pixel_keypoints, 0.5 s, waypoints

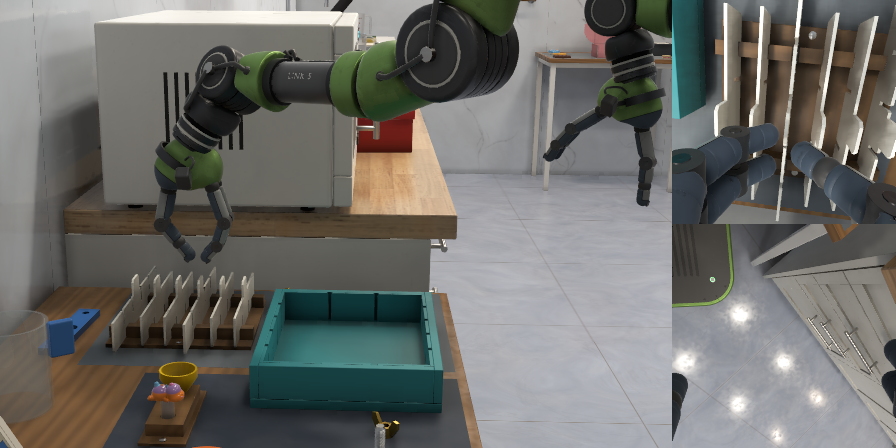R 385 -75 1389, -28 86 42, -77 -47 43, 126, tips 0 -75 146, 12 74 147, -12 74 147. L -187 34 1285, 7 97 25, -100 6 5, 9, tips 0 13 145, 12 -12 147, -12 -12 147. Base. Camera 470, 1 -97 -25

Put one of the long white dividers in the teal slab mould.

R793311499i500500500m500500500 L355453508353581508377579508t500500500i500499500m500499500 B500500500
